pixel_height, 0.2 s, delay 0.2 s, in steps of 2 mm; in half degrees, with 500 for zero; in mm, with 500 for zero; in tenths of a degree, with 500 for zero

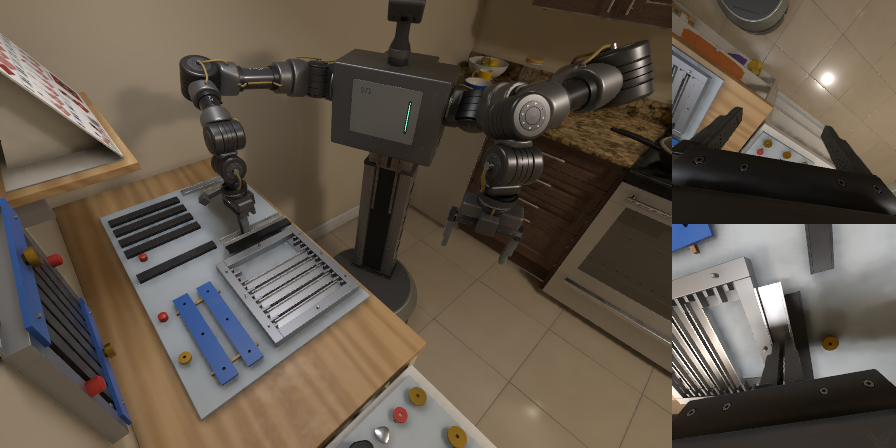R -245 685 739, 8 99 -9, -64 12 76, 4. L 319 502 502, 0 100 0, 91 0 -41, 110. Base. Camera 1621, 3 66 75, 100 -4 0

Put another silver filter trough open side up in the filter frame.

R259249462496500498505 L473247560500500500500 B500500500
